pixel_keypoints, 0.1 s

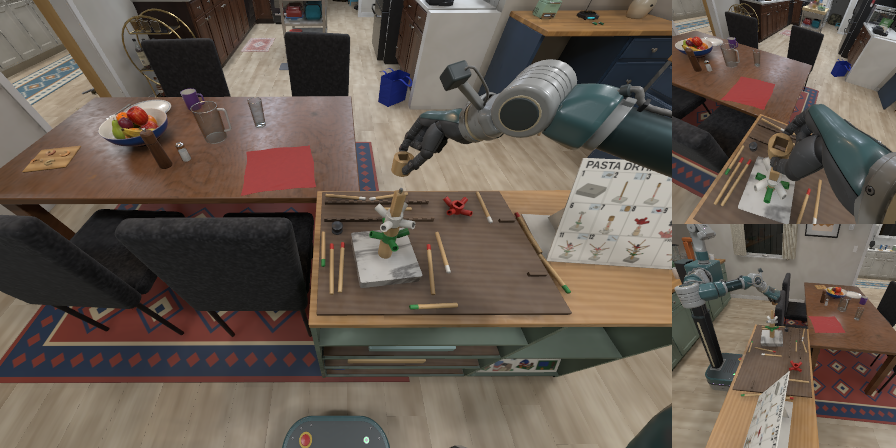R 138 -128 515, -47 58 67, -5 -77 63, 20, tips 15 22 124, 14 70 125, 6 45 62, -10 43 56, -22 42 51. Base. Head 0 50. Camera 668, 0 -64 -77

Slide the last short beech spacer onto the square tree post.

R613348523571430524567419505t504539485i508461483m500499501r500500500l500500500 B500500500 E499500
